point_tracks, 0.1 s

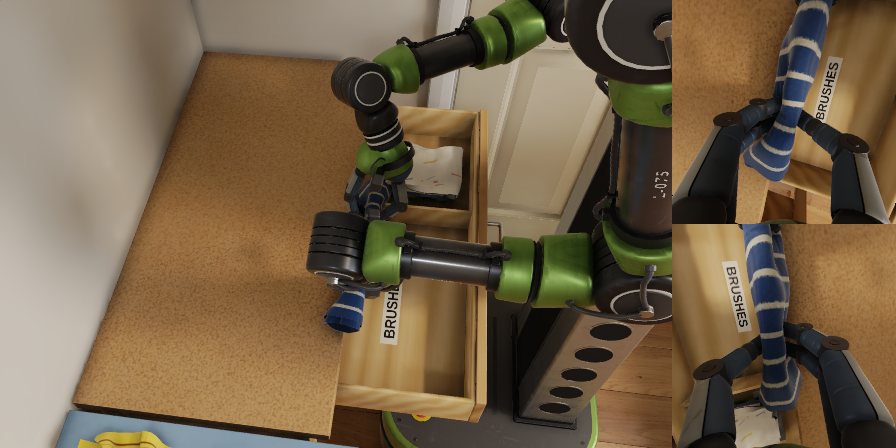R 48 -15 1090, -25 76 60, -96 -28 -4, 8, tips 0 -22 143, 12 3 146, -12 2 145. L 33 90 1020, -18 24 95, 98 13 15, 11, tips 0 17 143, 12 -9 148, -12 -13 144. Base. Camera 1697, -3 -57 -82
0: (384.8, 155.1, 1.019)
1: (371.4, 216.3, 1.091)
2: (355.8, 211.7, 1.089)
3: (0.000, -0.022, 0.143)
4: (0.012, 0.003, 0.146)
5: (-0.012, 0.002, 0.145)
10: (373.6, 266.7, 0.906)
11: (365.2, 281.1, 1.022)
12: (346.1, 278.8, 1.018)
13: (0.000, 0.017, 0.143)
14: (0.012, -0.009, 0.148)
15: (-0.012, -0.013, 0.144)
base: (0.000, 0.000, 0.000)

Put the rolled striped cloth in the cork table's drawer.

0: (397.3, 158.7, 1.015)
1: (381.3, 219.5, 1.086)
2: (369.9, 216.1, 1.085)
3: (0.000, -0.006, 0.138)
4: (0.012, -0.011, 0.139)
5: (-0.012, -0.009, 0.139)
10: (387.5, 270.8, 0.901)
11: (374.9, 284.6, 1.017)
12: (362.5, 283.2, 1.014)
13: (0.000, 0.000, 0.136)
14: (0.012, 0.011, 0.138)
15: (-0.012, -0.005, 0.141)
